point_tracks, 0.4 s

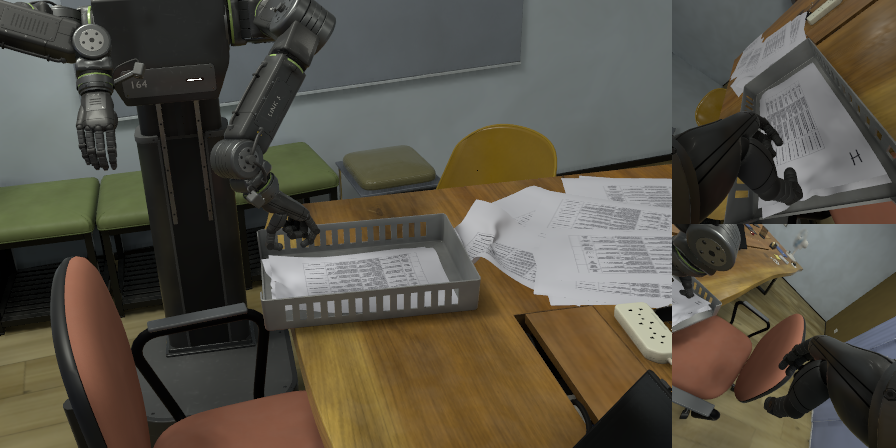R -400 -117 1441, 5 90 44, 16 43 -89, 39, tips 13 13 104, 18 65 105, 3 65 105, -10 66 102, -23 68 92. L -80 46 1449, -4 92 38, -91 13 -39, 20, tips 13 -16 90, 14 -62 92, 6 -36 62, -8 -34 55, -18 -33 50. Camera 1536, -5 -90 -44
0: (98.7, 92.1, 1.388)
1: (112.1, 151.4, 1.468)
2: (109.3, 163.3, 1.415)
3: (0.013, 0.013, 0.104)
4: (0.018, 0.065, 0.105)
5: (0.003, 0.065, 0.105)
6: (-0.010, 0.066, 0.102)
7: (-0.023, 0.068, 0.092)
10: (291.7, 185.7, 1.404)
11: (280.0, 250.2, 1.441)
12: (301.1, 247.1, 1.457)
13: (0.013, -0.016, 0.090)
14: (0.014, -0.062, 0.092)
15: (0.006, -0.036, 0.062)
16: (-0.008, -0.034, 0.055)
17: (-0.018, -0.033, 0.050)

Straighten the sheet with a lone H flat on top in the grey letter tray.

0: (98.5, 92.5, 1.388)
1: (111.9, 151.7, 1.467)
2: (109.1, 163.7, 1.414)
10: (287.2, 215.1, 1.403)
11: (288.5, 282.5, 1.429)
12: (308.8, 276.1, 1.445)
14: (0.014, -0.062, 0.091)
